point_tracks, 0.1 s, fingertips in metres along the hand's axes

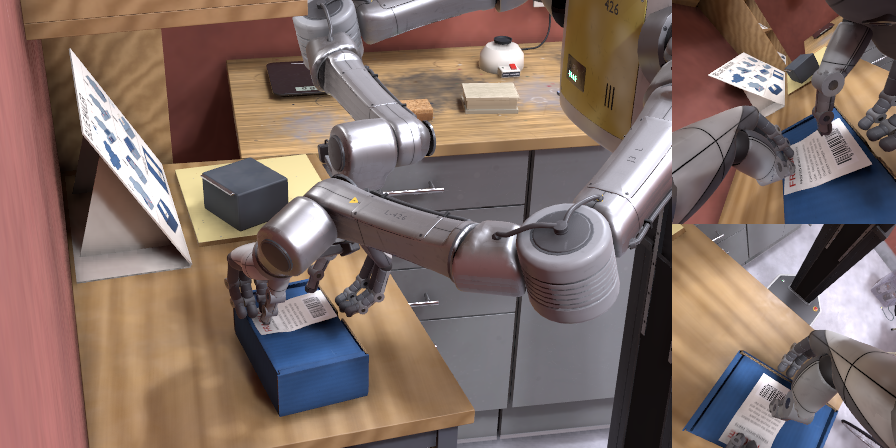R -10 99 1539, -58 79 20, 75 42 51, 44, tips 14 21 134, 25 81 135, 6 81 135, -12 82 131. L -105 124 1509, -7 82 57, 51 52 -69, 4, tips 17 -40 134, 25 -61 135, 6 -61 135, -11 -61 131. Base. Camera 911, -1 -88 -47
0: (376.8, 225.8, 1.515)
1: (311.7, 282.0, 1.523)
2: (344.6, 299.1, 1.555)
3 thumb: (0.014, 0.021, 0.134)
4 index: (0.025, 0.081, 0.135)
5 middle: (0.006, 0.081, 0.135)
6 ring: (-0.012, 0.082, 0.131)
10: (263.7, 242.0, 1.440)
11: (265.2, 314.8, 1.501)
12: (257.4, 304.9, 1.517)
13 thumb: (0.017, -0.040, 0.134)
14 index: (0.025, -0.061, 0.135)
15 middle: (0.006, -0.061, 0.135)
16 ring: (-0.011, -0.061, 0.131)
base: (0.000, 0.000, 0.000)

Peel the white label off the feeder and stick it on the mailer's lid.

0: (371.1, 228.1, 1.515)
1: (306.3, 285.5, 1.523)
2: (343.3, 302.7, 1.558)
3 thumb: (0.013, 0.017, 0.134)
4 index: (0.025, 0.085, 0.135)
5 middle: (0.006, 0.085, 0.135)
6 ring: (-0.012, 0.086, 0.131)
10: (264.3, 247.2, 1.443)
11: (267.5, 321.5, 1.500)
12: (256.6, 307.8, 1.523)
13 thumb: (0.015, -0.031, 0.136)
15 middle: (0.007, -0.061, 0.135)
16 ring: (-0.011, -0.062, 0.131)
